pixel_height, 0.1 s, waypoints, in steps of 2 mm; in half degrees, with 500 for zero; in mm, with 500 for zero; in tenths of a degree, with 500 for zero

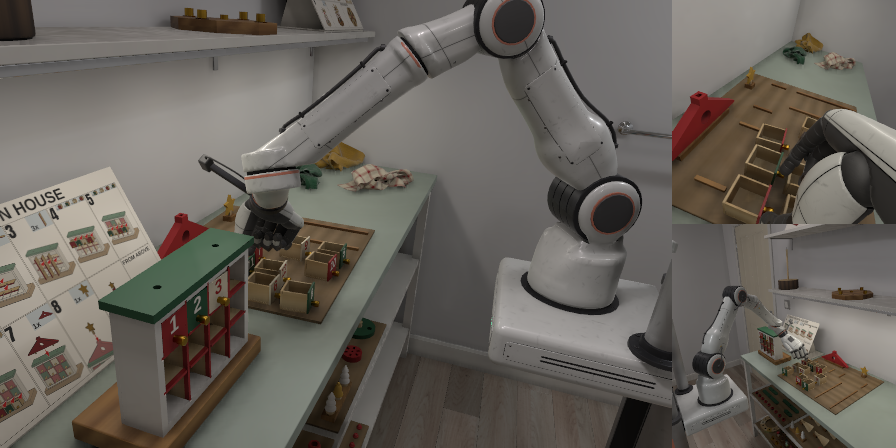R -157 471 948, -35 93 10, 29 0 96, 33, tips 21 29 176, 21 104 178, 9 62 105, -14 57 94, -31 55 84. Base. Camera 1427, 3 38 92, 100 -7 0

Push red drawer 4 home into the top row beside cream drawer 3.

R242255477501500501499t500500500i500500500m500500500r500500500l500500500 B500500500
